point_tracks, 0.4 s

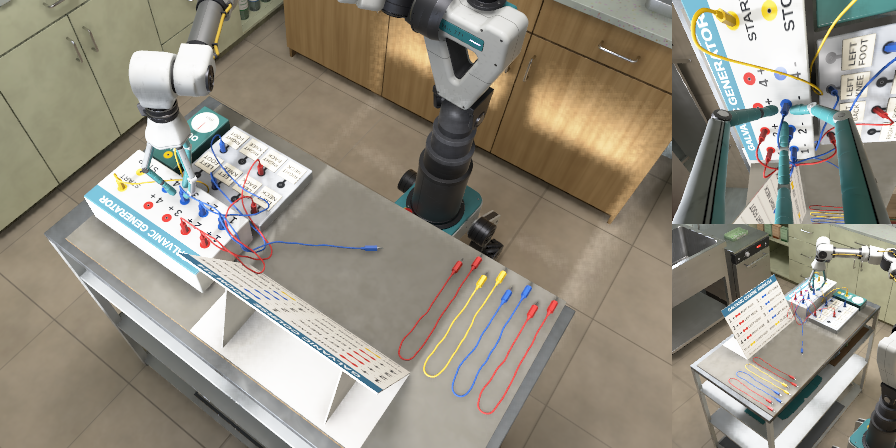R -332 -75 1258, -3 65 76, 97 -17 19, 21, tips 0 -17 200, 15 9 199, -14 8 199. Base. Camera 1157, 1 -55 -84
0: (170.4, 146.1, 1.167)
1: (170.6, 189.8, 1.254)
2: (190.0, 186.7, 1.262)
3: (0.000, -0.017, 0.200)
4: (0.015, 0.009, 0.199)
5: (-0.014, 0.008, 0.199)
base: (0.000, 0.000, 0.000)

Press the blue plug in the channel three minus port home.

0: (170.0, 145.8, 1.167)
1: (171.3, 189.3, 1.254)
2: (188.2, 186.7, 1.261)
3: (0.000, -0.013, 0.200)
4: (0.011, 0.006, 0.200)
5: (-0.011, 0.007, 0.200)
